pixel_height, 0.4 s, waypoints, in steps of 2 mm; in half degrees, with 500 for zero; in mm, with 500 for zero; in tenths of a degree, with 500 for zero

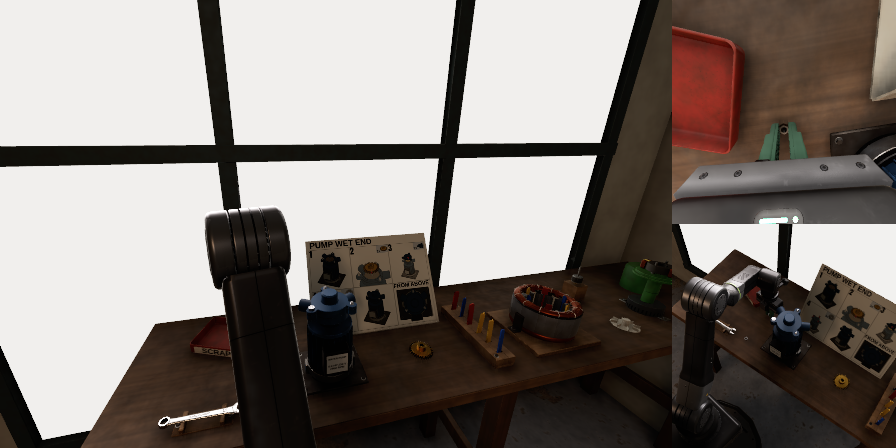R -182 576 639, 1 100 0, 99 -1 14, 12. Base. Camera 1350, 0 30 95, 100 0 0

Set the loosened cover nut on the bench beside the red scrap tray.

R271348387500500500514 B500500500
